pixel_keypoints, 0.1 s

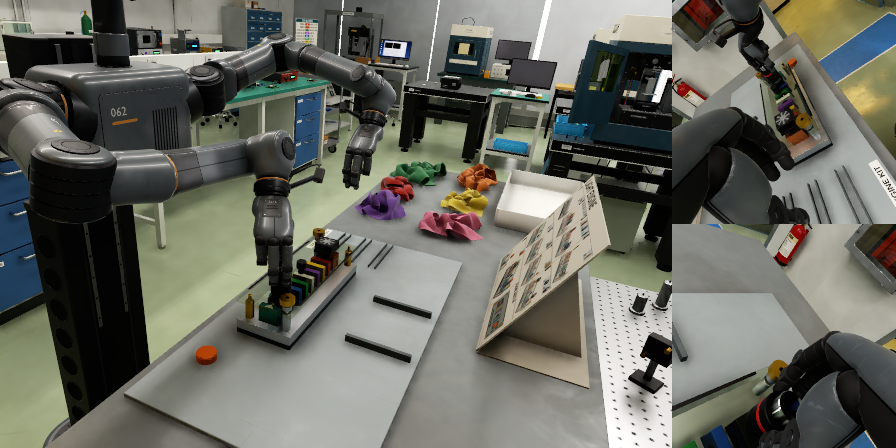R -100 87 840, -5 91 40, 9 40 -91, 32, tips 16 21 124, 26 71 124, 6 68 125, -14 43 56. L 45 -110 1146, -8 91 40, 28 -37 89, 38, tips 17 -19 123, 26 -74 124, 6 -74 125, -13 -40 67. Base. Camera 545, 7 -91 -40

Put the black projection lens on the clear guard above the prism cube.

R444479499444560502443583497t501499500i500502500m500502500r500499501 L522360499t500500500i501500500m500500500r500500500 B500500500
